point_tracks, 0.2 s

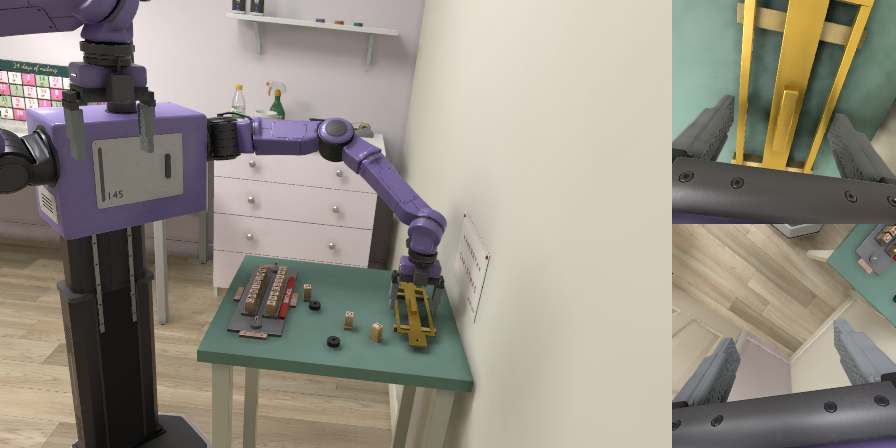R -341 -118 770, -10 92 37, 70 -20 68, 94. L 192 202 1250, -10 92 38, 99 11 -1, 94. Base. Camera 666, 10 -92 -38
0: (107.3, 64.9, 0.726)
1: (73.8, 150.1, 0.731)
2: (148.5, 142.7, 0.809)
10: (420.1, 261.0, 1.205)
11: (434.9, 306.6, 1.250)
12: (389.4, 301.3, 1.251)
base: (0.000, 0.000, 0.000)

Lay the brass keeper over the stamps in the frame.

0: (107.2, 64.9, 0.726)
1: (73.7, 150.1, 0.732)
2: (148.4, 142.7, 0.809)
10: (419.8, 262.4, 1.207)
11: (434.7, 307.9, 1.251)
12: (389.2, 302.7, 1.253)
